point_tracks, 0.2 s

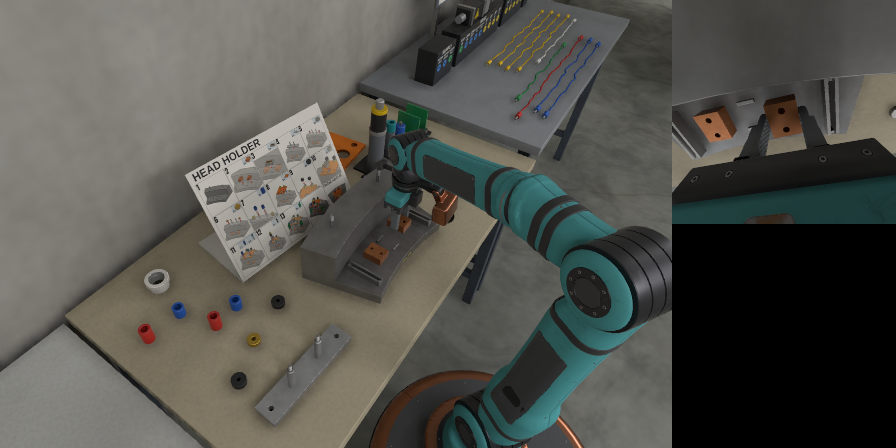R 167 -12 1232, -1 70 72, 59 -58 57, 40. Base. Camera 949, 1 -70 -72
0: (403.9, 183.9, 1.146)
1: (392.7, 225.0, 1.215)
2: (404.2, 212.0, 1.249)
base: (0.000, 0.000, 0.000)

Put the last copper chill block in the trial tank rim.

0: (403.8, 186.9, 1.152)
1: (396.5, 223.1, 1.233)
2: (400.4, 218.7, 1.245)
